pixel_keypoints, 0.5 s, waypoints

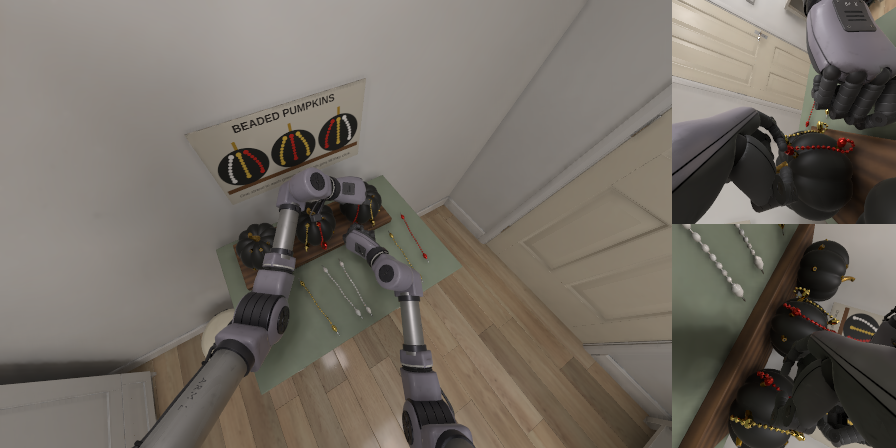R 82 20 754, 19 -57 80, -98 -12 15, 10, tips 15 29 108, 22 65 110, 5 43 74, -11 40 66, -27 38 59. L 57 -81 735, 11 -2 99, -99 -4 11, 11, tips 16 -28 108, 23 -65 110, 5 -43 74, -11 -40 66, -27 -37 60. Base. Head 0 60. Camera 1592, 0 -50 -87

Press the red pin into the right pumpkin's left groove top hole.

R519543501530509500518507502t500499500i500500500m500500500r500500500l500500500 L516457519512462516523463515t500500500i500500500m500500500r500500500l500500500 B501500499 E498501
